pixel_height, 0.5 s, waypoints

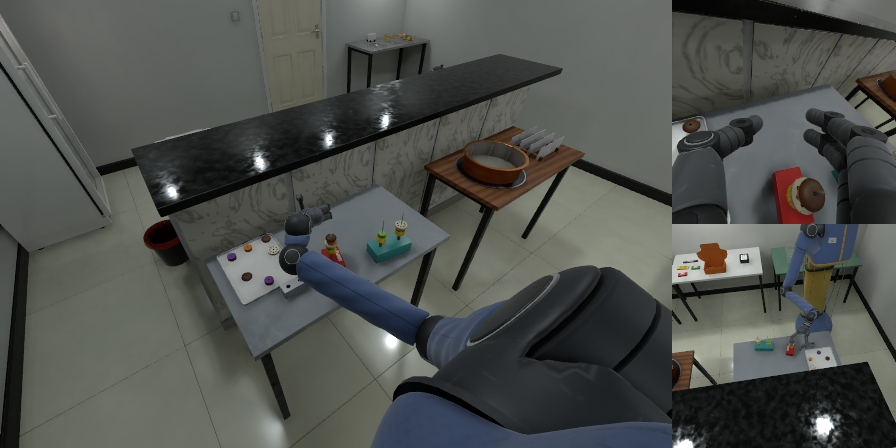R -88 730 863, 8 52 85, 98 -21 4, 55, tips 0 -40 177, 15 38 178, -15 38 178. Base. Head -38 42. Camera 956, 0 67 74, 100 0 0

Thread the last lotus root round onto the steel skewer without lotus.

R272214210505515500501t500500500i500500500m500500500 B500500500
